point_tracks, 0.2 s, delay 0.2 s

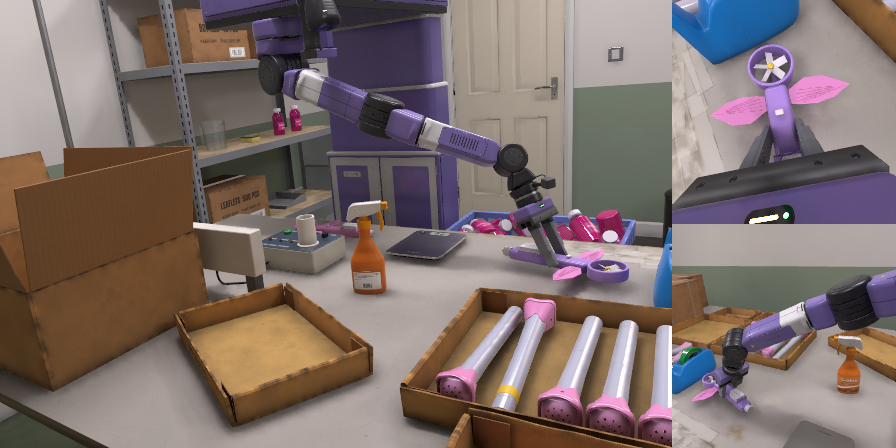R 529 83 1317, 40 91 -11, -75 25 -62, 39. Camera 525, -10 -96 -27
0: (534.2, 211.9, 1.331)
1: (562.3, 254.0, 1.335)
2: (549.9, 261.1, 1.299)

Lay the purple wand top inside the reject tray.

0: (534.2, 195.1, 1.319)
1: (561.5, 238.2, 1.321)
2: (551.1, 243.8, 1.291)
